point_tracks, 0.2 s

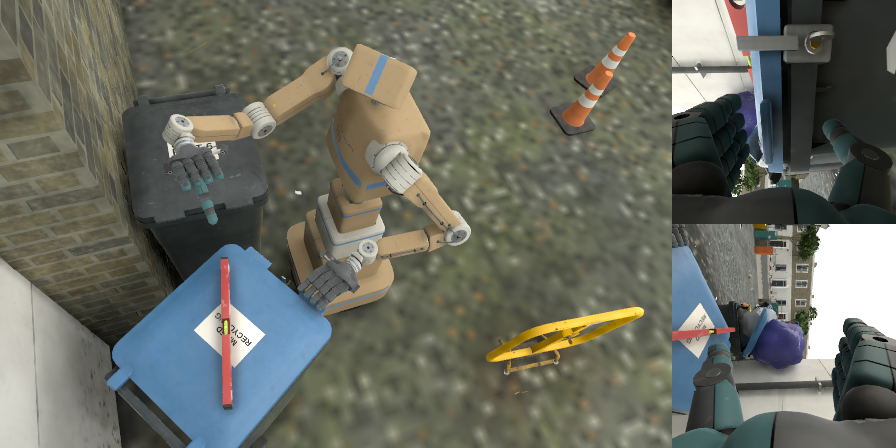R -354 -72 1284, 44 78 -44, 8 -52 -85, 156, tips 0 -96 181, 43 93 184, 14 93 184, -14 93 184, -43 93 184. L -78 259 1558, -70 60 -38, -8 46 88, 117, tips 0 73 181, 43 -70 184, 14 -70 184, -14 -70 184, -43 -70 184. Camera 2499, 11 -48 -87
0: (192.0, 165.0, 1.337)
1: (210.2, 214.2, 1.359)
2: (200.3, 177.3, 1.209)
3: (0.000, -0.096, 0.181)
4: (0.043, 0.093, 0.184)
5: (0.014, 0.093, 0.184)
6: (-0.014, 0.093, 0.184)
7: (-0.043, 0.093, 0.184)
10: (337.0, 277.6, 1.603)
11: (310.9, 307.1, 1.619)
12: (312.5, 294.2, 1.498)
13: (0.000, 0.073, 0.181)
14: (0.043, -0.070, 0.184)
15: (0.014, -0.070, 0.184)
16: (-0.014, -0.070, 0.184)
17: (-0.043, -0.070, 0.184)

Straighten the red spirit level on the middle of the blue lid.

0: (191.8, 164.8, 1.337)
1: (210.1, 214.0, 1.359)
2: (200.2, 177.0, 1.209)
3: (0.000, -0.098, 0.180)
10: (333.6, 281.1, 1.595)
11: (307.7, 311.0, 1.611)
12: (308.9, 298.4, 1.489)
13: (0.000, 0.073, 0.180)
